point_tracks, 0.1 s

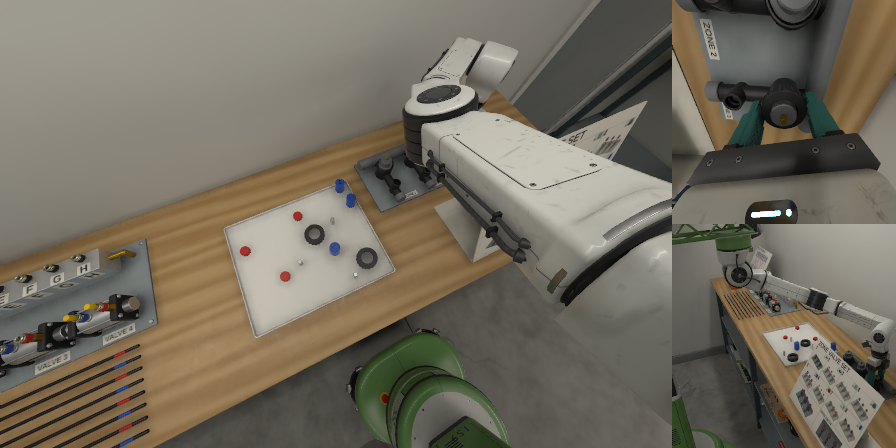R 351 -271 712, 0 38 93, -63 -72 29, 58. Base. Head -28 68. Camera 629, 0 -37 -93
0: (466.0, 105.1, 0.600)
1: (455.3, 145.4, 0.700)
2: (436.1, 130.4, 0.723)
base: (0.000, 0.000, 0.000)
head: (-0.490, 1.187)

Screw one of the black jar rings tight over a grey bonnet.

0: (466.0, 105.5, 0.602)
1: (449.5, 146.3, 0.701)
2: (441.8, 129.5, 0.726)
head: (-0.490, 1.185)
